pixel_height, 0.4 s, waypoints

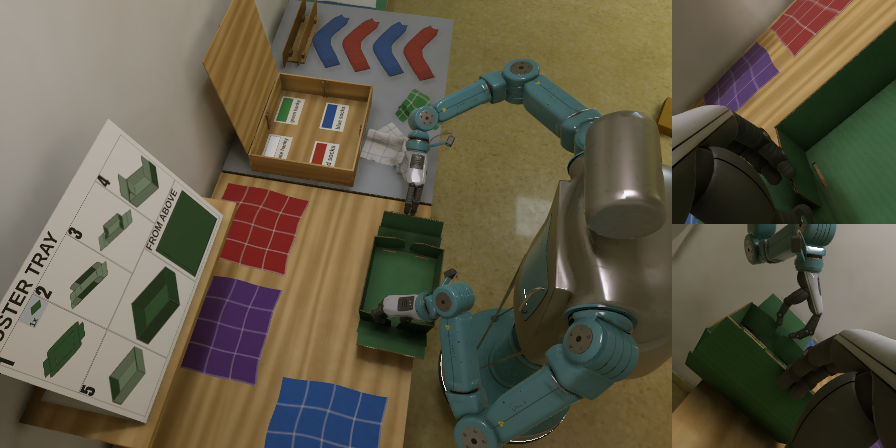R 208 1148 772, -7 95 -30, -21 -31 -93, 69, tips 15 5 125, 21 89 125, 4 89 125. L 144 1182 447, 0 100 0, 99 0 -17, 30, tips 16 -29 122, 21 -72 125, 4 -77 124. Base. Camera 1256, 0 85 52, 100 0 0

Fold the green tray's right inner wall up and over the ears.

R412200108t500500500i500500500m500500500 L395317072500500500526t499518502i501489501m500495501 B500500500
